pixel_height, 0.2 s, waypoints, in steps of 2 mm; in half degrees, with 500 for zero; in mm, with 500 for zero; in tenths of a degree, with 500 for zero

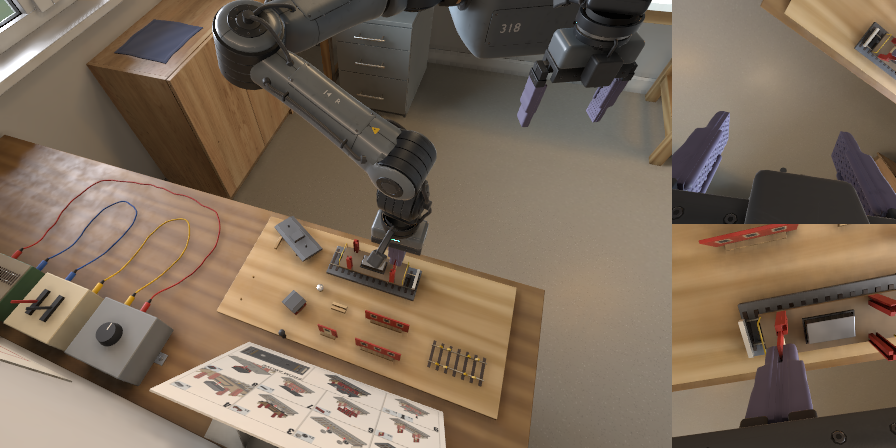R 68 691 374, 1 100 0, -93 1 37, 2. L 308 409 459, 0 100 0, -100 0 -1, 94. Base. Camera 1611, -7 83 56, 100 9 0

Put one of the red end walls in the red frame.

R396261449500500500498 L559112601 B500500500
